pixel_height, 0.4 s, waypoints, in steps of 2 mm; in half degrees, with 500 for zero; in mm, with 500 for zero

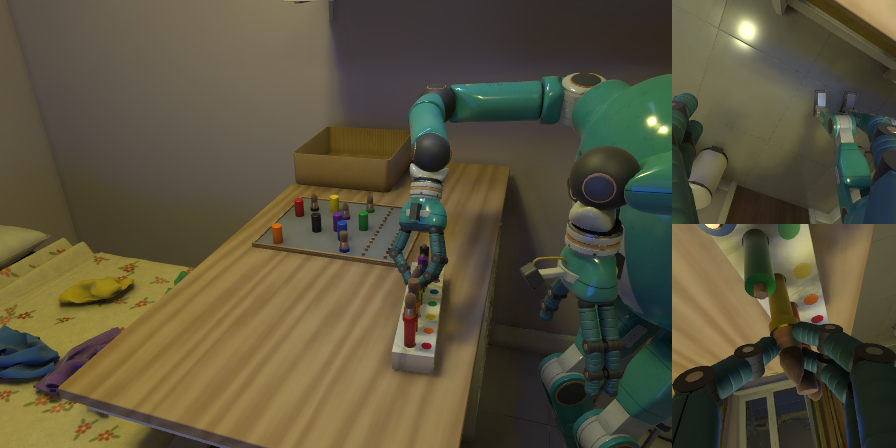R 122 510 812, -18 85 -50, 84 -13 -52, 9, tips 0 -12 144, 12 14 146, -12 14 147. L 291 455 545, 0 100 0, -8 0 100, 126, tips 0 75 145, 12 -74 147, -12 -74 147. Camera 1411, -2 44 90, 100 4 0

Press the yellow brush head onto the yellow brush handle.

R413285442502501499491t500533479i500472485m500471485 L570344478500500500500
